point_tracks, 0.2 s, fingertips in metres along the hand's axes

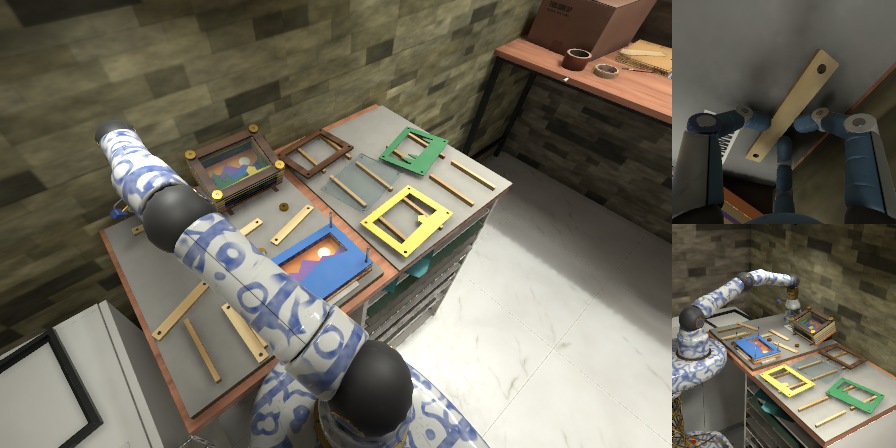R -444 -21 852, -6 58 81, -63 -65 43, 25, tips 0 -24 133, 18 11 132, -15 9 133. Base. Camera 664, 0 -64 -77
0: (144.7, 183.5, 0.755)
1: (167.4, 220.7, 0.842)
2: (160.3, 209.4, 0.862)
3 thumb: (0.000, -0.024, 0.133)
4 index: (0.018, 0.011, 0.132)
5 middle: (-0.015, 0.009, 0.133)
base: (0.000, 0.000, 0.000)

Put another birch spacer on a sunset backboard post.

0: (144.5, 183.3, 0.754)
1: (166.0, 218.5, 0.845)
2: (161.3, 211.2, 0.858)
3 thumb: (0.000, -0.019, 0.131)
4 index: (0.014, 0.008, 0.130)
5 middle: (-0.014, 0.007, 0.131)
